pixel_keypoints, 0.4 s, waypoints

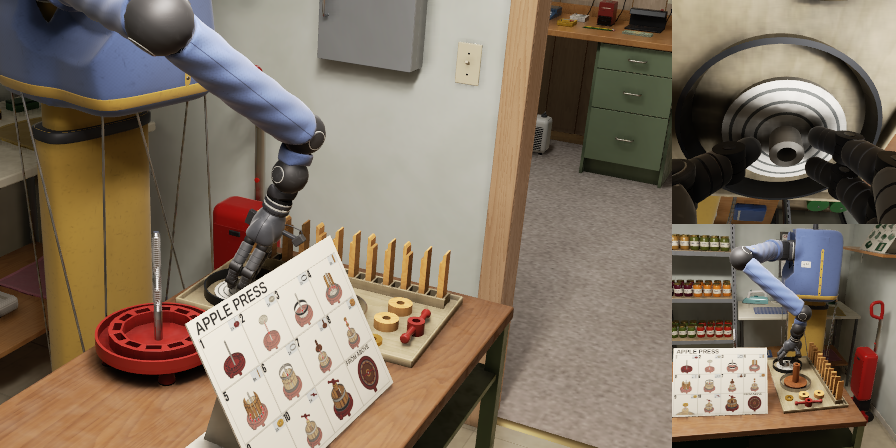R -198 120 2101, -39 84 38, -30 27 -92, 41, tips 0 -32 176, 15 31 178, -15 31 178. Camera 948, 5 -93 -37

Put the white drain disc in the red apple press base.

R429513500413576498404587502t500505500i500496500m500496500
